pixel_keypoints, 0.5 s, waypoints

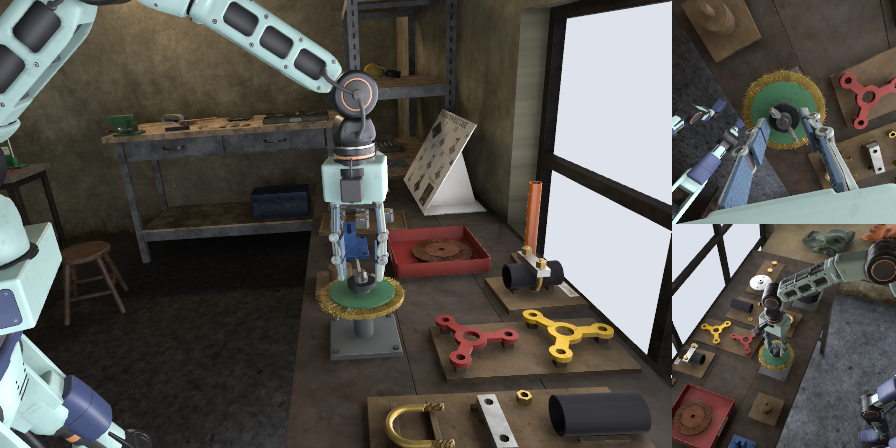R 41 71 759, 7 94 35, 98 0 -19, 50. Base. Camera 471, -7 -94 -34

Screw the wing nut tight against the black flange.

R506417475486525483546520471 B500500500
